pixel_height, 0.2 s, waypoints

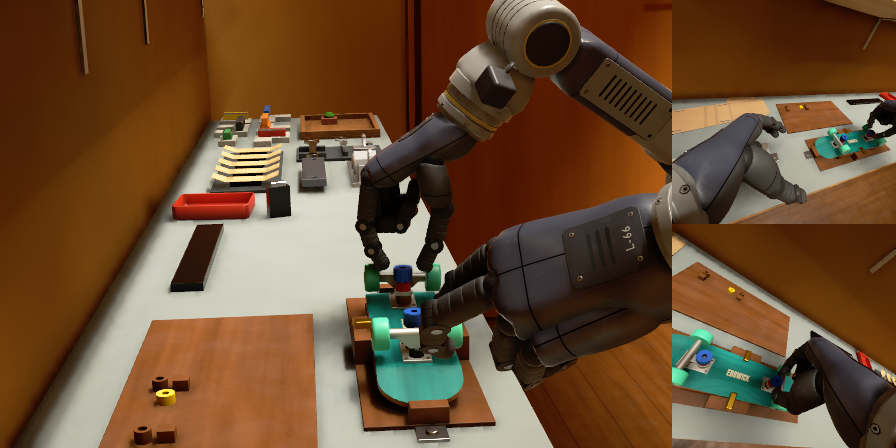R 55 263 867, -1 100 -1, -98 -1 19, 13, tips 15 27 124, 15 67 125, 6 43 74, -10 41 64, -22 40 57. L 111 210 544, -2 70 71, 100 0 3, 91, tips 15 6 124, 24 -100 125, 6 -101 125, -10 -40 66, -21 -39 59. Base. Camera 331, -1 26 97, 100 3 0

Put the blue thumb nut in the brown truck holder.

R402259066501554499500t500500500i499499500m500500500r500500501l500500501 L530325121500500500501t500501500m500500500r500500500l500500500 B500500500
